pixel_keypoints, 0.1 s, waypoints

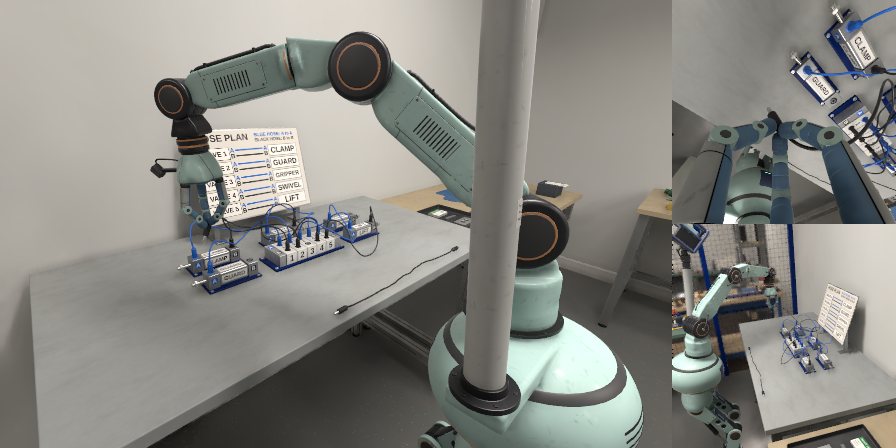R -279 -10 725, 6 92 39, 55 -36 76, 5, tips 0 -18 146, 7 -2 141, -6 -2 142. Base. Camera 1321, 3 -93 -36

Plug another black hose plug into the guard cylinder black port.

R372412562388485584398475583t500500500i485497490m513497492 B500501500
